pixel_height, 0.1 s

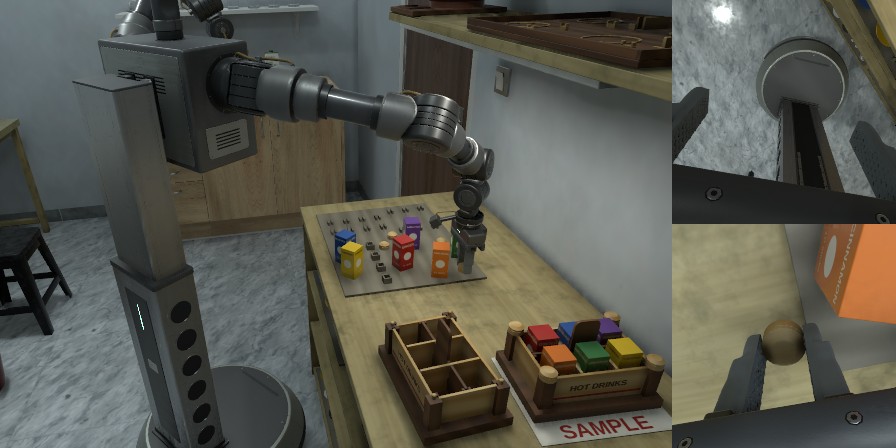R 321 703 1117, 1 100 0, -17 0 99, 30. L -349 356 1572, 0 100 0, 76 0 -65, 110. Base. Camera 770, -1 46 89, 100 2 0

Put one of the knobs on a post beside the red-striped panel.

R468271084500490501470 L227099415 B500500500
